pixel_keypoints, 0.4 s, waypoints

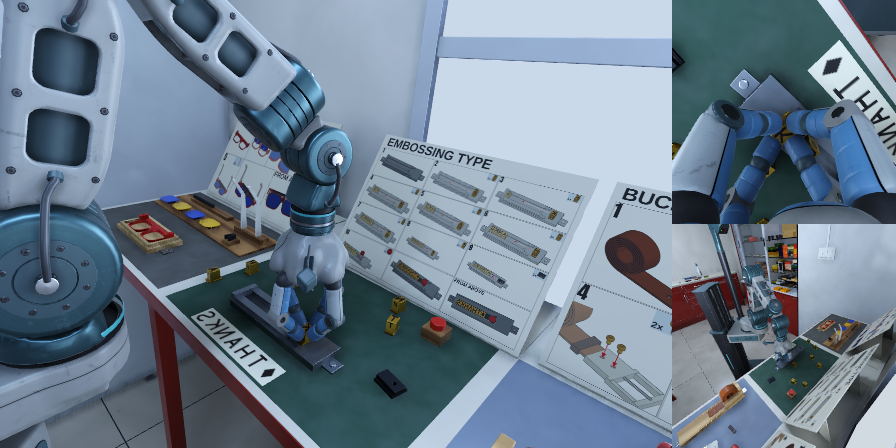R -43 152 581, -7 92 37, -71 -31 63, 11, tips 0 -16 155, 17 0 156, 0 15 155, -17 0 156. Base. Camera 401, 7 -92 -38

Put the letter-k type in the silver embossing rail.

R462532530463642534455633521t500500500i499500499m500499499r502500499 B500500500
